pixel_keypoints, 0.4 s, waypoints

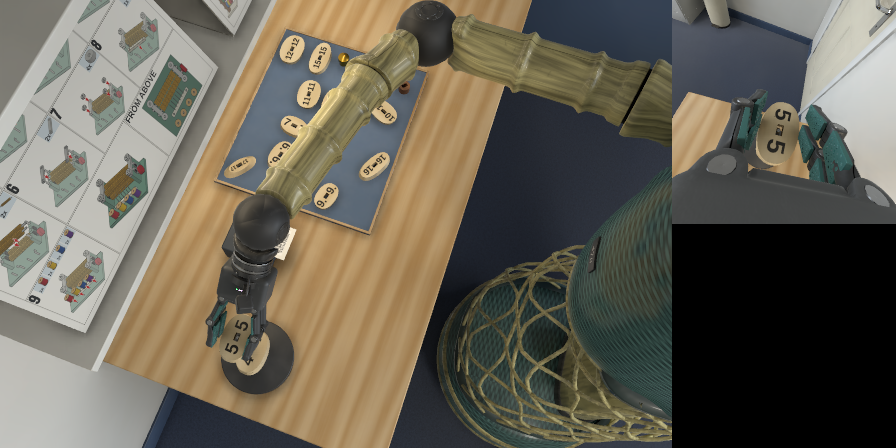R -174 194 1041, -26 85 45, -94 -34 10, 53. Base. Camera 1369, 0 -32 -95

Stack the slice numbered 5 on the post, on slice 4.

R419605605422690601391673599 B500500500
